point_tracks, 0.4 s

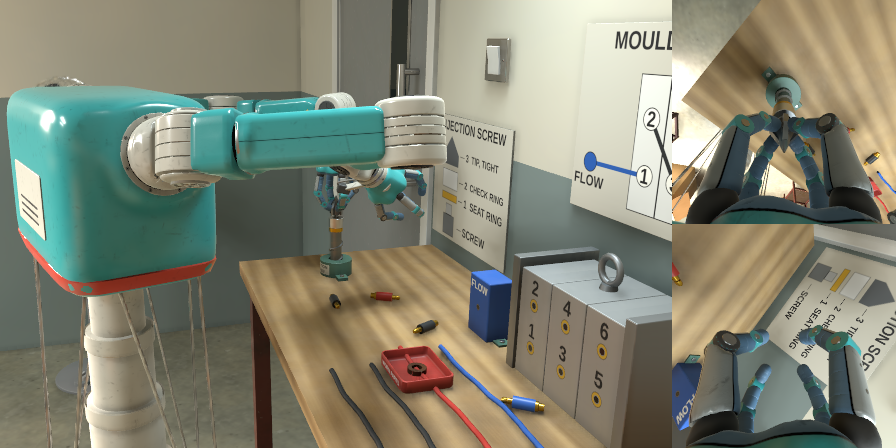R 146 -40 1327, 59 41 70, 65 -75 -11, 48, tips 0 -31 123, 30 0 123, 0 31 123, -31 0 123. L 0 -39 1491, 1 96 26, 93 -10 34, 14, tips 0 13 120, 14 0 120, 0 -14 120, -14 0 120. Base. Camera 520, 0 -96 -27
0: (375.7, 175.1, 1.243)
1: (397.4, 215.8, 1.331)
2: (420.3, 189.7, 1.324)
3: (0.000, -0.031, 0.123)
4: (0.030, 0.000, 0.123)
5: (0.000, 0.031, 0.123)
6: (-0.031, 0.000, 0.123)
10: (334.8, 151.6, 1.460)
11: (342.3, 204.6, 1.497)
12: (328.0, 206.0, 1.486)
13: (0.000, 0.013, 0.120)
14: (0.014, 0.000, 0.120)
15: (0.000, -0.014, 0.120)
16: (-0.014, 0.000, 0.120)
base: (0.000, 0.000, 0.000)

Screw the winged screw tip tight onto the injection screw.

0: (375.7, 175.1, 1.243)
1: (397.4, 215.8, 1.331)
2: (420.3, 189.6, 1.323)
4: (0.031, 0.000, 0.123)
6: (-0.030, 0.000, 0.123)
10: (335.0, 151.9, 1.459)
11: (339.1, 206.1, 1.486)
12: (331.1, 205.0, 1.496)
13: (0.000, -0.007, 0.105)
14: (-0.014, 0.006, 0.099)
15: (0.002, 0.012, 0.102)
16: (0.013, 0.006, 0.101)
